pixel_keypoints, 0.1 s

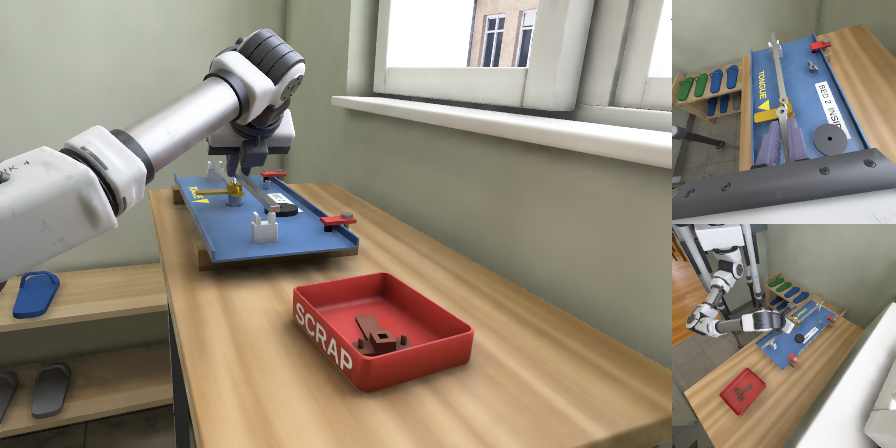R -148 -86 741, -33 40 85, 92 -7 38, 11. Camera 213, 5 -96 -29

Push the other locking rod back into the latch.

R419359508399425510412424504
